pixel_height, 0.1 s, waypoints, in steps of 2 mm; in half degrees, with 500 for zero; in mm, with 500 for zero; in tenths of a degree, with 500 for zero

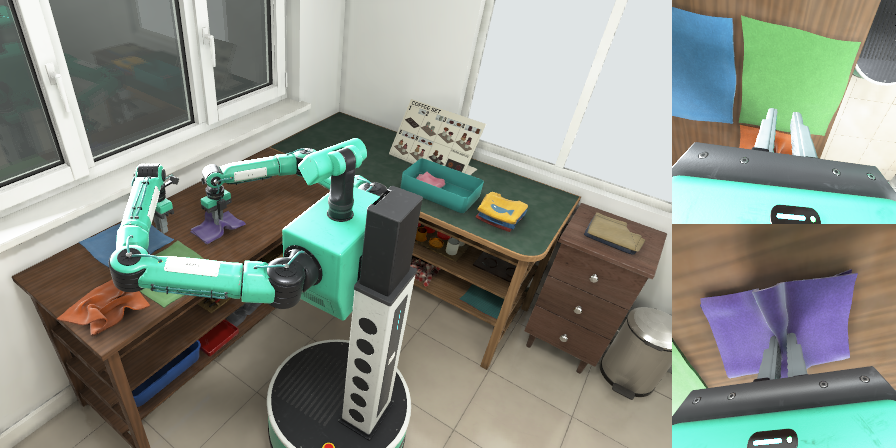R -413 1164 1558, 0 100 0, 67 0 74, 9. L -542 1016 1308, 0 100 1, 79 0 -62, 18. Base. Camera 1963, 3 60 80, 100 -5 0

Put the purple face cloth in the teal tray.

R218201445500499500496 L161227474 B500500500
